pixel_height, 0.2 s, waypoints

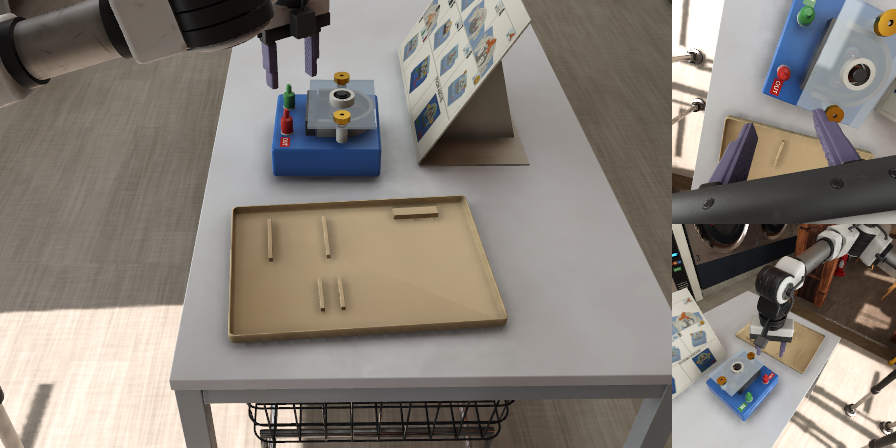R -66 562 1032, 0 100 0, 82 0 57, 59. Base. Camera 750, 0 64 77, 100 0 0

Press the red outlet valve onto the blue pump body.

R295072198500500501501 B500500500
